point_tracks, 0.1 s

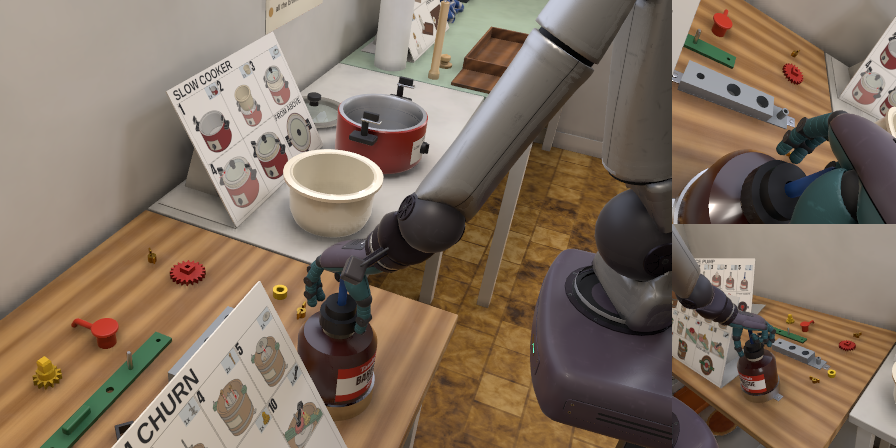R 3 122 953, -7 82 56, -73 -43 53, 69, tips 15 5 124, 24 89 126, 6 89 125, -10 40 66, -21 39 60. Base. Camera 795, 7 -82 -56
0: (344.0, 240.9, 0.885)
1: (360.7, 325.4, 0.929)
2: (314.6, 294.0, 0.976)
3: (0.015, 0.005, 0.124)
4: (0.024, 0.089, 0.126)
5: (0.006, 0.089, 0.125)
6: (-0.010, 0.040, 0.066)
7: (-0.021, 0.039, 0.060)
base: (0.000, 0.000, 0.000)

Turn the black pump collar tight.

0: (346.4, 242.0, 0.884)
1: (368.7, 320.1, 0.940)
2: (310.6, 300.8, 0.964)
4: (0.024, 0.088, 0.126)
5: (0.006, 0.090, 0.125)
6: (-0.010, 0.040, 0.065)
7: (-0.021, 0.039, 0.059)
